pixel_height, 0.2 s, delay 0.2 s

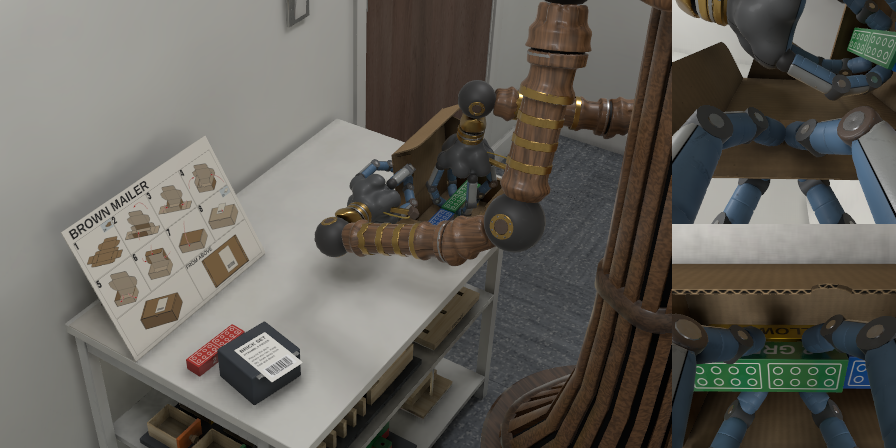R 271 1392 1930, -8 100 5, -98 -7 -21, 51, tips 0 -36 178, 35 -1 177, -1 34 177, -35 1 177. L 137 1287 1885, 54 3 84, 68 56 -46, 8, tips 0 14 173, 14 3 172, -1 -14 174, -14 -2 173. Base. Camera 1445, -1 60 80, 100 1 0

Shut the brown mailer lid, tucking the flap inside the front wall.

R457201051500500500503t500499500i501500500m500502500r498500500 L402175155499500500492t499486491i480482484m503518488r522519483 B500500500
